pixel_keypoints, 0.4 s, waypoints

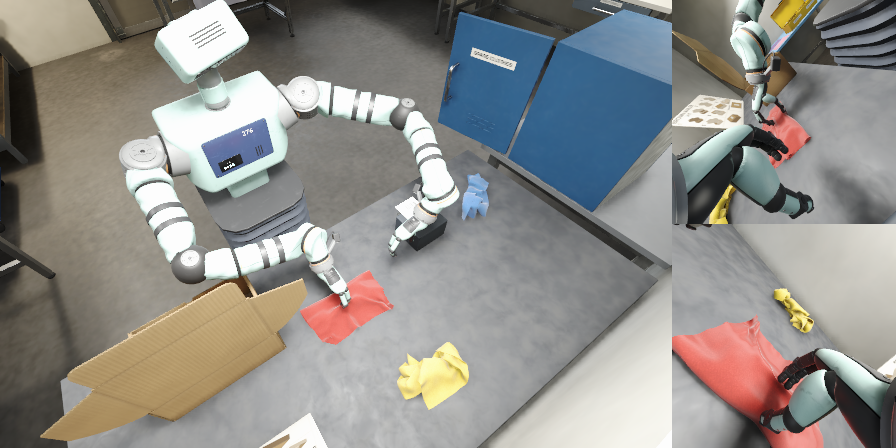R 11 204 961, 7 61 79, 55 63 -54, 39, tips 13 14 105, 18 65 106, 3 65 105. L 193 62 971, 7 61 79, 82 -48 30, 57, tips 13 -5 105, 18 -74 106, 3 -74 105. Base. Camera 925, -7 -60 -79

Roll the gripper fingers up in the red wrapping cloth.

R496574489493591493505618487t500498500i500502500m500502500 L564498497569522504552550491t500503499i500497499m500497500 B500500500
